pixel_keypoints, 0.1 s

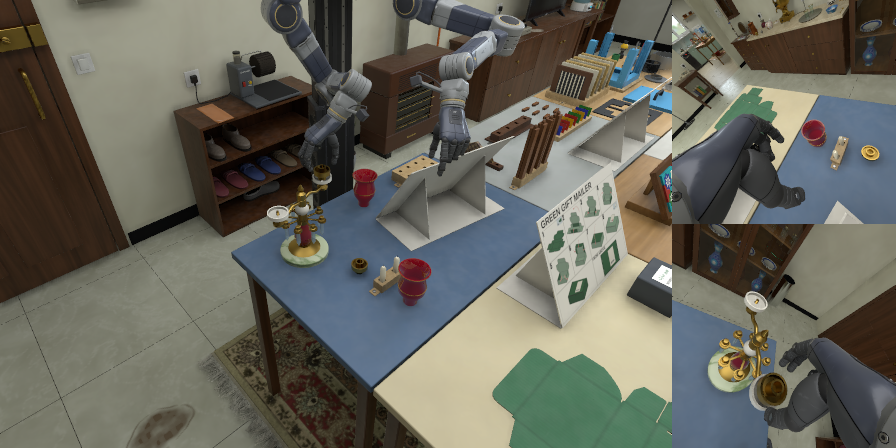R -43 -176 1263, 1 78 62, -92 25 -31, 61, tips 15 8 124, 24 84 125, 6 84 125, -10 41 61, -22 40 55. L 257 -158 1113, -17 78 60, -8 -62 78, 48, tips 15 -4 124, 15 -89 125, 6 -44 74, -10 -40 66, -21 -40 59. Base. Camera 917, 0 -78 -63

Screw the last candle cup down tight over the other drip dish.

R483346494495399496473409493t499501500i500500500m500501500r500499505l501499504 L614342500595396503602418497t500500500i500499500m500500499r500500499l500500500 B500500500
